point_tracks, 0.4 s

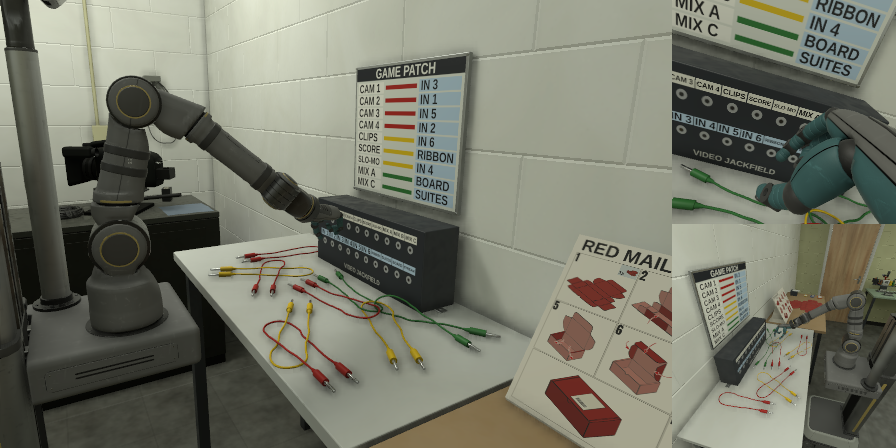R -19 23 1114, 1 67 74, 94 -26 22, 17, tips 13 19 104, 13 60 106, 5 37 63. Base. Camera 459, 1 -97 -24
0: (326.2, 197.1, 1.025)
1: (320.2, 234.3, 1.110)
2: (334.4, 230.3, 1.118)
3: (0.013, 0.019, 0.104)
4: (0.013, 0.060, 0.106)
5: (0.005, 0.037, 0.063)
base: (0.000, 0.000, 0.000)

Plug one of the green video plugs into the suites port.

0: (351.3, 229.3, 1.120)
1: (335.4, 256.7, 1.208)
2: (348.5, 255.2, 1.219)
3: (0.013, 0.019, 0.105)
4: (0.013, 0.060, 0.105)
